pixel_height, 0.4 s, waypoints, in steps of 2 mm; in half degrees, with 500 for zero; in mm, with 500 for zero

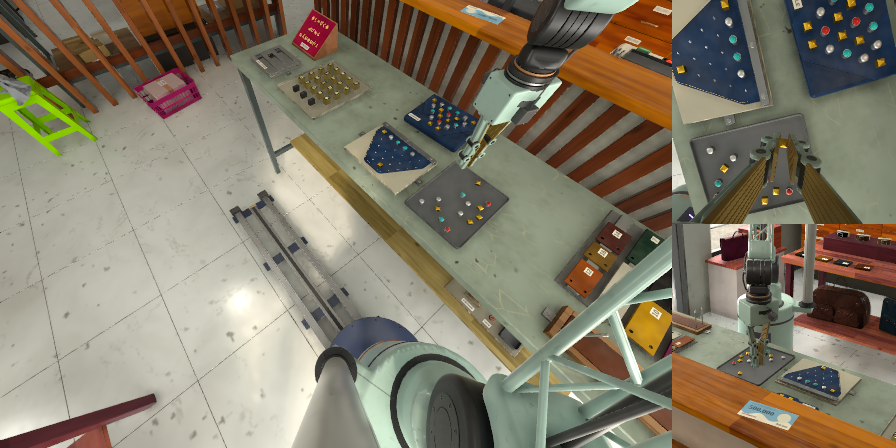R 397 516 480, 1 100 -1, 95 -1 31, 13. Camera 1457, 0 89 45, 100 0 0

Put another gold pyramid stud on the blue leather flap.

R450153470501552500487
